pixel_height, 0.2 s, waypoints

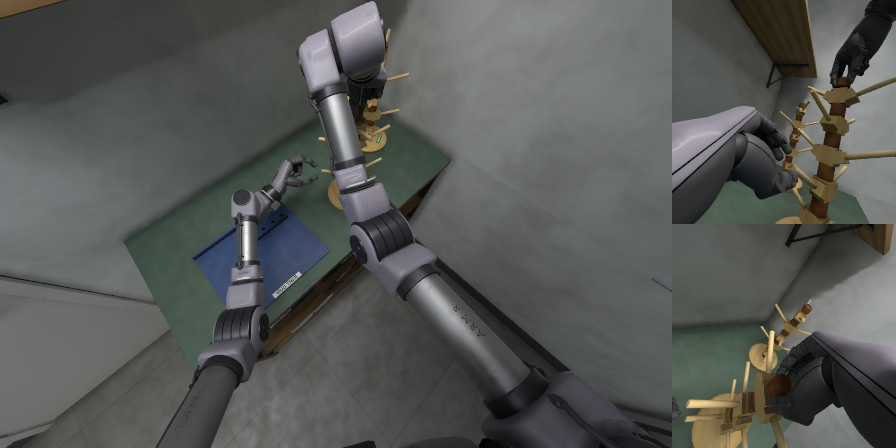R 53 375 505, 0 100 1, 30 -1 95, 24, tips 14 26 124, 22 66 125, 5 65 125, -12 43 56, -28 40 51. L -72 564 467, 89 32 33, 10 57 -82, 22, tips 15 -28 124, 22 -66 125, 5 -65 125, -11 -40 66, -27 -38 59. Base. Camera 753, 0 90 44, 100 0 0

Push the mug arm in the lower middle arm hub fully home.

R355113368499501500485t505529490i499483494m500486494r500500500l500499500 L317171180501501501501t500500500i500501500m500501500r500499499l500500500 B500500500
